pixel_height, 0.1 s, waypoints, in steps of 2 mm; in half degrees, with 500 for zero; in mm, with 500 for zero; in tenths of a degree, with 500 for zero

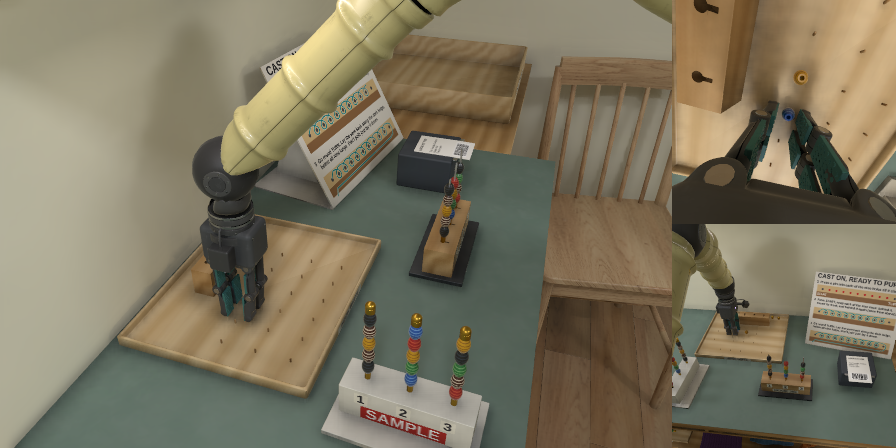R -147 614 684, 0 100 0, 94 0 -33, 26. Base. Camera 1443, 0 57 82, 100 0 0

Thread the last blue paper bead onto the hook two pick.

R241299414499501500485 B500500501
